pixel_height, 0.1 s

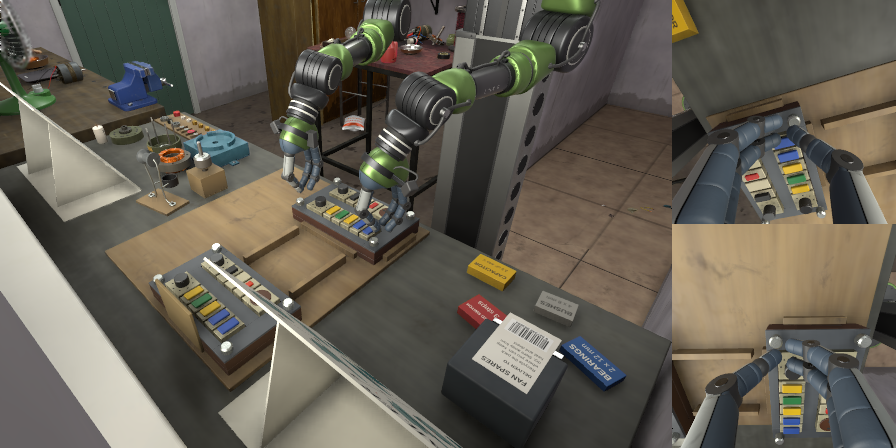R -85 461 788, 0 100 0, 63 0 77, 4, tips 0 -11 145, 12 10 147, -12 10 147. L 74 460 635, 0 100 1, -92 0 -40, 5, tips 0 12 146, 12 -10 147, -12 -10 147. Base. Camera 558, -2 59 81, 100 3 0

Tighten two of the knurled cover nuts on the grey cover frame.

R299189085t500500500i500500500m500501500 L375228086500500500501t500500500i500500500m500500499 B500500500
